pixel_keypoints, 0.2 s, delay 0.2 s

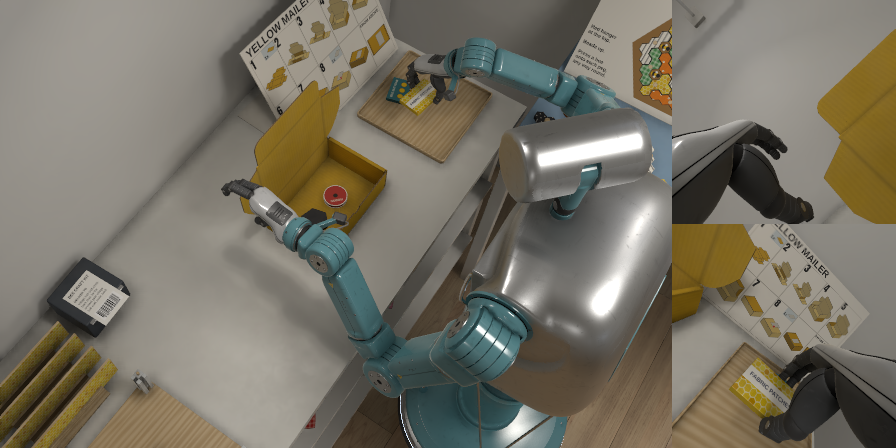R 210 -315 1821, -1 46 89, -72 -62 31, 53, tips 15 12 124, 21 79 125, 4 80 125. L -177 -38 1508, -59 -3 81, 57 69 44, 73, tips 15 -3 124, 21 -91 126, 4 -91 125. Base. Camera 2365, 1 -47 -88

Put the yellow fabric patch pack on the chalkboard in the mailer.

R558294465564353468545334466t501514499i500490499m500496500 L442470500423493499396446501t500500500i500500500m500500500 B500500500
